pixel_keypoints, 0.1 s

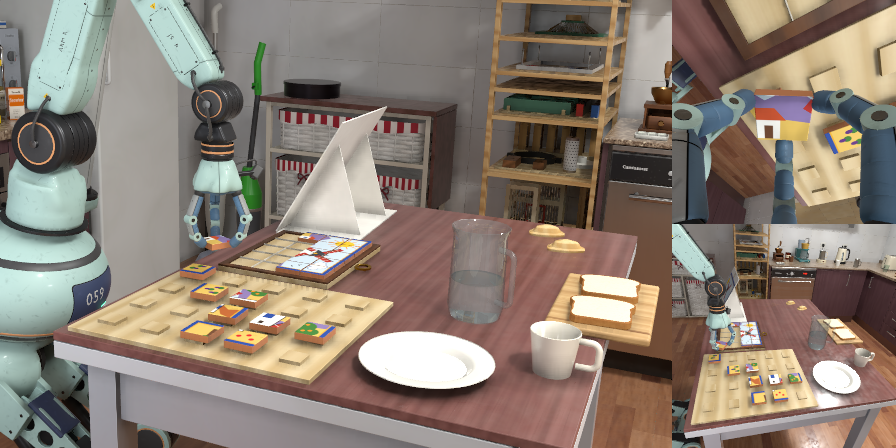R -221 25 1577, -4 97 26, 21 26 -94, 52, tips 0 -35 147, 29 18 146, -28 16 146. Base. Camera 527, 4 -96 -26

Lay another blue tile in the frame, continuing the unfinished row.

R402415527404501523401513532t500506499i493494498m505498499 B500500500
